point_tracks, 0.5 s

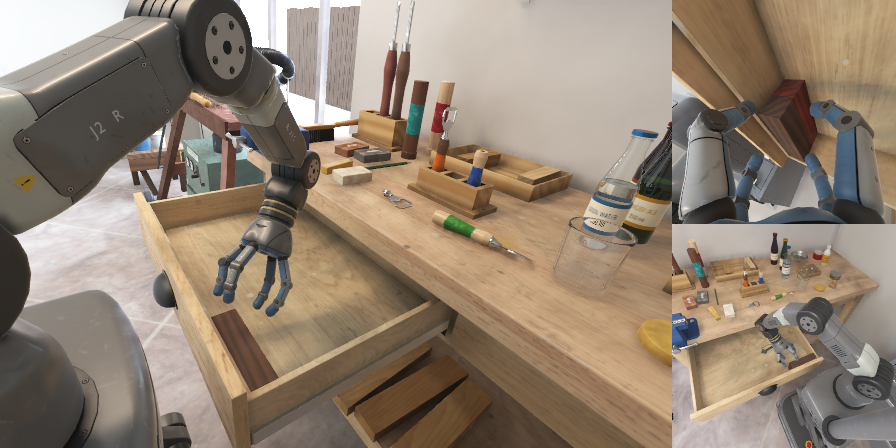R -140 114 534, -32 92 -23, 92 24 -31, 80, tips 0 -48 124, 45 0 124, 0 46 124, -45 0 124. Camera 1177, 7 -88 -47
0: (272.5, 225.5, 0.562)
1: (218.2, 287.6, 0.549)
2: (272.6, 307.3, 0.518)
3: (0.000, -0.048, 0.124)
4: (0.045, 0.000, 0.124)
5: (0.000, 0.046, 0.124)
6: (-0.045, 0.000, 0.124)

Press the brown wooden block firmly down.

0: (282.6, 168.9, 0.566)
1: (225.8, 228.2, 0.556)
2: (287.3, 246.3, 0.521)
3: (0.000, -0.053, 0.123)
4: (0.053, 0.000, 0.123)
5: (0.000, 0.053, 0.123)
6: (-0.053, 0.000, 0.123)
